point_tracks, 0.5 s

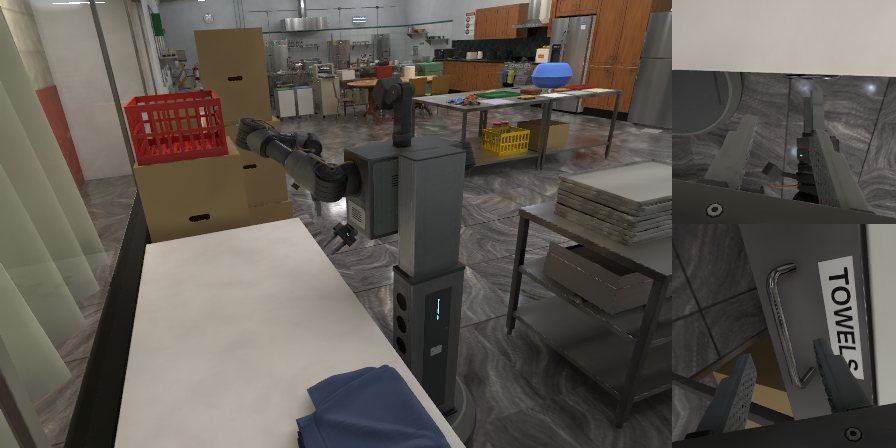R -31 113 1937, -74 68 0, -59 -64 -48, 48. L -75 -56 1757, 7 87 50, -17 -48 86, 44. Base. Camera 1604, -5 -92 -40
0: (347.4, 230.0, 1.937)
1: (332.6, 252.1, 1.953)
2: (323.7, 243.0, 1.920)
10: (314.4, 183.3, 1.698)
11: (316.1, 206.1, 1.785)
12: (318.2, 213.1, 1.730)
base: (0.000, 0.000, 0.000)

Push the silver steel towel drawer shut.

0: (358.9, 218.6, 1.925)
1: (347.3, 243.0, 1.950)
2: (335.6, 233.4, 1.914)
10: (314.4, 183.3, 1.698)
11: (316.2, 206.1, 1.785)
12: (318.2, 213.0, 1.730)
base: (0.000, 0.000, 0.001)
